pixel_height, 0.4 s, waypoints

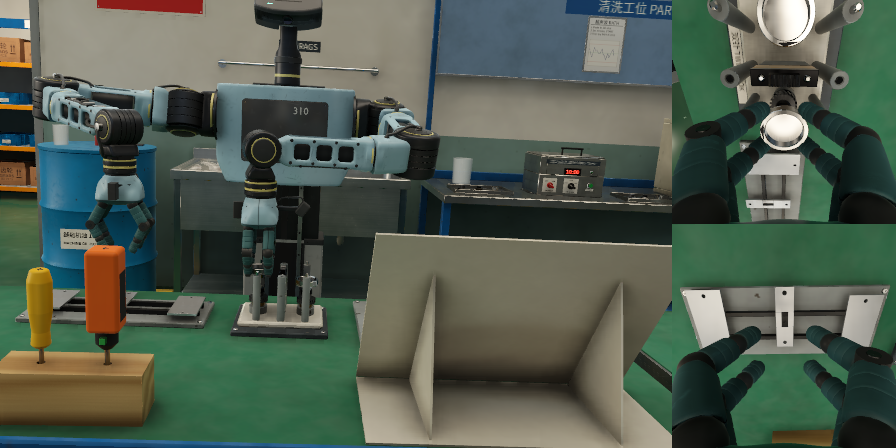R -397 289 1160, 0 100 0, 100 0 3, 39, tips 18 -28 131, 19 27 131, -19 27 131, -19 -27 131. L -129 313 1131, 1 100 0, 4 0 -100, 24, tips 19 20 131, 19 -20 131, -19 -20 131, -19 21 130. Base. Camera 415, 1 19 98, 100 -5 0

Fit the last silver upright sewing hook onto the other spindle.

R120242126500500500501t500500500i500501500m500501500r500500500 L258269094499500500486t500492497i500515495m500513495r500487496 B500500500
